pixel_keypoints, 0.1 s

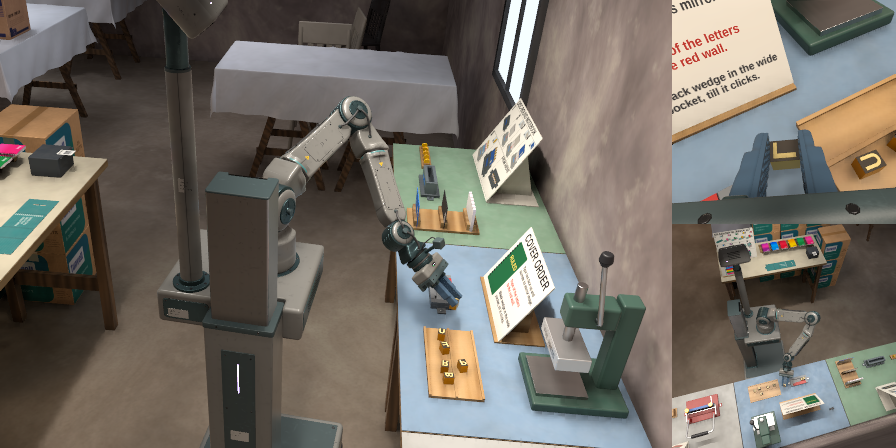R 314 197 1741, 67 74 -1, -47 42 -78, 23. Base. Camera 1107, 6 -86 -50

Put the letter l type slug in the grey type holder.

R583561496615598507614608510 B500500500
